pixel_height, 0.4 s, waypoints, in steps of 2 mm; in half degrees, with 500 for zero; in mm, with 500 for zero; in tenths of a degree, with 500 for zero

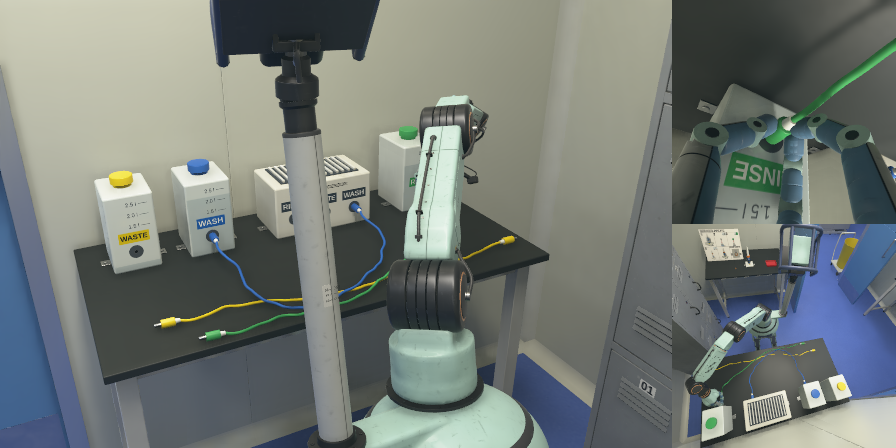R 238 671 1609, -36 90 26, -82 -16 -55, 11, tips 0 -15 145, 10 9 144, -1 11 142. Base. Camera 1521, 0 43 90, 100 1 0

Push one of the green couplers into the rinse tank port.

R423192425502500501503t500524486i475482481m517480482 B500500500
